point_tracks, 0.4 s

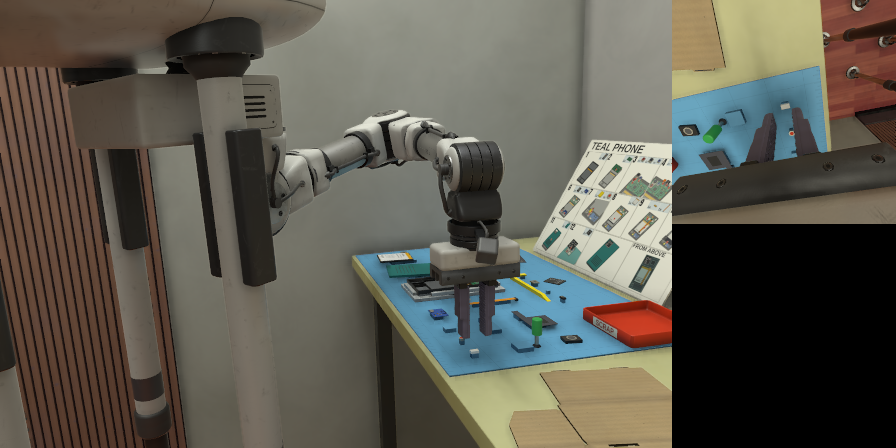R 194 144 740, 6 98 21, -98 9 -15, 21. Base. Camera 346, -6 -98 -20
0: (472.9, 242.5, 0.715)
1: (487.6, 323.9, 0.743)
2: (459.8, 327.5, 0.737)
base: (0.000, 0.000, 0.000)

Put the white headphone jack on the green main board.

0: (472.4, 252.2, 0.717)
1: (487.1, 333.1, 0.745)
2: (459.3, 336.8, 0.739)
